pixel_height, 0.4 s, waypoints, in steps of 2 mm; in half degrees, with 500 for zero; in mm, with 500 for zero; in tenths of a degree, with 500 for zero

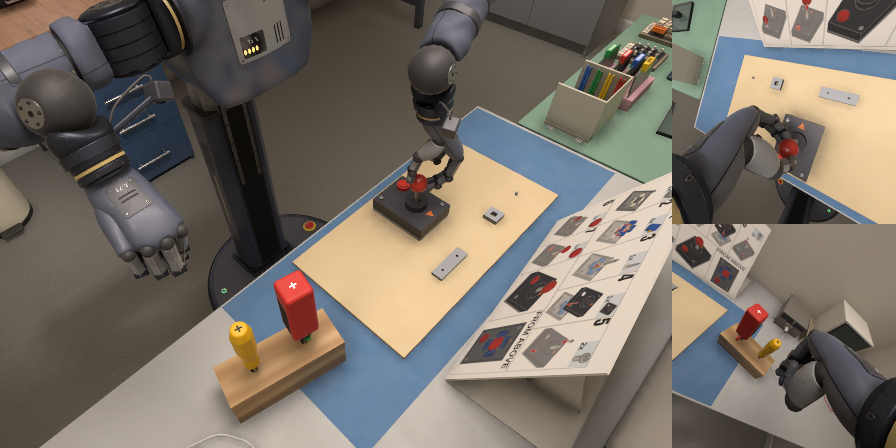R -222 474 343, 0 100 0, 70 0 -71, 0, tips 21 44 80, 17 47 124, 7 43 74, -10 40 67, -22 39 60. L 131 622 623, -47 88 -6, -88 -47 -12, 26, tips 16 -26 124, 24 -67 125, 6 -68 125, -9 -40 63, -21 -39 57. Base. Camera 1585, -4 77 64, 100 5 0

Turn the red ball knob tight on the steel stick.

R178260555500500500501t500500500i499501501m500500500r500500500l500499501 L420180481499605500485t500486497i499506499m499509497r500500496l500499496 B500500500
